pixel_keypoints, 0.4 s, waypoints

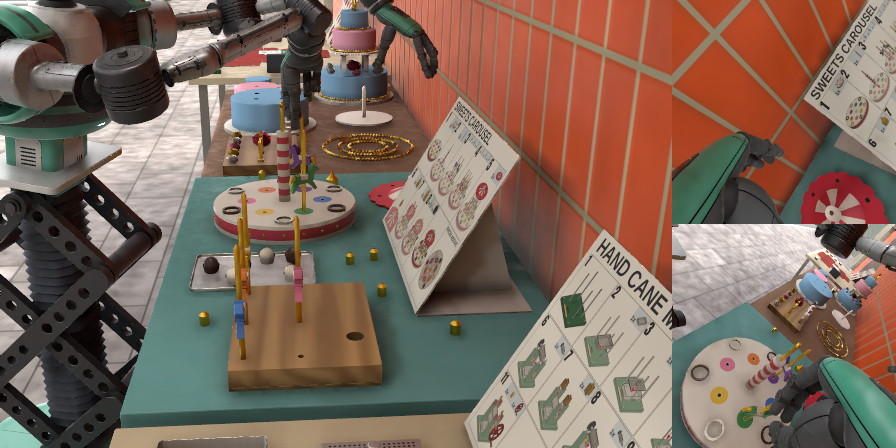R -78 -207 1482, 1 93 36, -19 -35 92, 3, tips 15 37 124, 23 55 125, 7 55 125, -10 40 66, -21 39 59. L 143 -328 1690, 0 93 37, -92 -14 37, 96, tips 15 12 123, 21 -106 124, 4 -106 125, -13 -107 122, -28 -104 102. Base. Camera 573, -1 -93 -37

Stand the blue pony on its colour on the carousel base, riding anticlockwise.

R450246467451348470453344467t500503499i500500500m500500500r500500499l500500500 L567184500
